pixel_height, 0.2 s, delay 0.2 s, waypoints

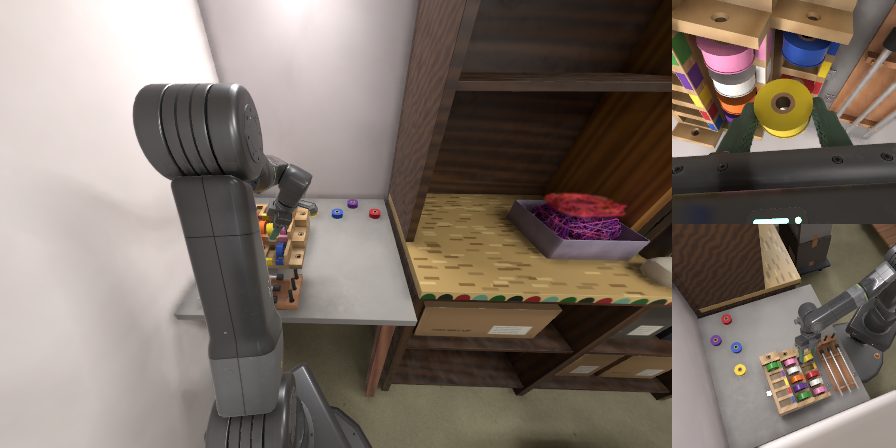R -215 477 603, -47 87 15, 15 25 -96, 55. Base. Camera 619, 0 60 80, 100 0 0

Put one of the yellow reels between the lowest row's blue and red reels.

R268241091482518517495 B500500500
